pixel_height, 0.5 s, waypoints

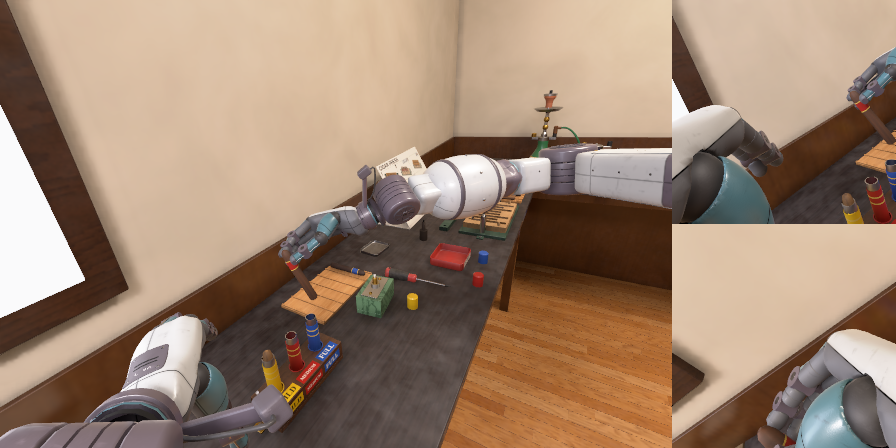R -122 322 595, -68 35 -64, -61 21 76, 14, tips 22 40 154, 33 75 155, 9 74 155. L -181 327 288, 1 89 46, 48 40 -78, 119, tips 22 14 152, 30 -130 154, 6 -130 154. Base. Camera 592, -4 40 92, 100 10 0

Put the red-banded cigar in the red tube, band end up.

R285271269493476535486t500508498i499496499m501497499 L217381264 B500500500
